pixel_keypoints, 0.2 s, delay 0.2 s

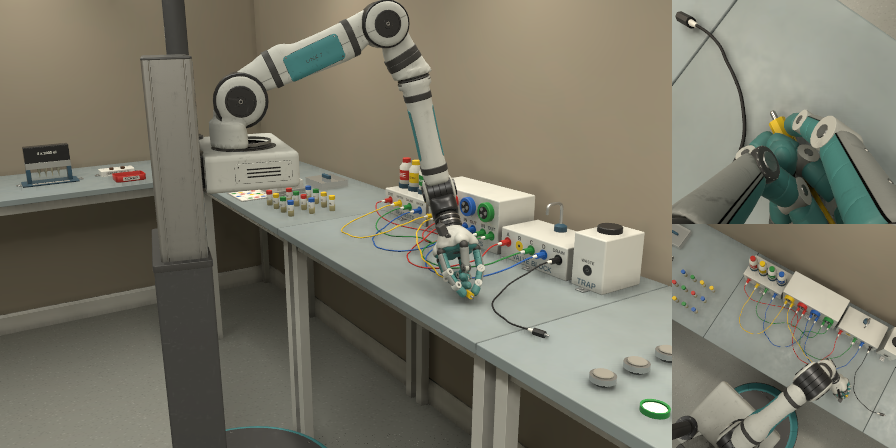R 293 146 1473, 19 90 -40, -19 43 88, 17, tips 0 30 93, 13 -4 149, -2 -7 133, 7 -12 113, -14 -4 150. Base. Camera 578, -3 -96 -27

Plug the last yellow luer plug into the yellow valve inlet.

R620523500643591501633600504t500498505i497500499m499500499r503498494l503500499 B500500500
